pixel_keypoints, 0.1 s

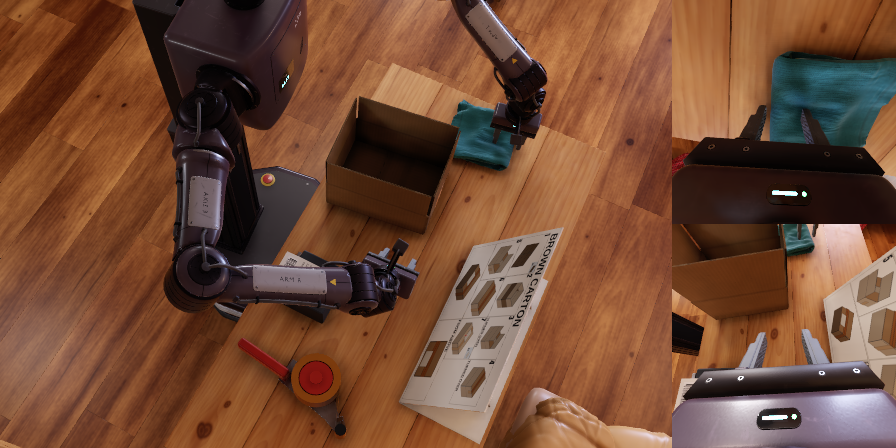R 132 75 1545, 30 -29 91, 91 38 -18, 50. L 437 -211 1861, 0 42 91, -95 -29 13, 50. Base. Camera 1624, 0 -42 -91

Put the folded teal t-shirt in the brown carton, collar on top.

R548581500 L680337501 B500500500
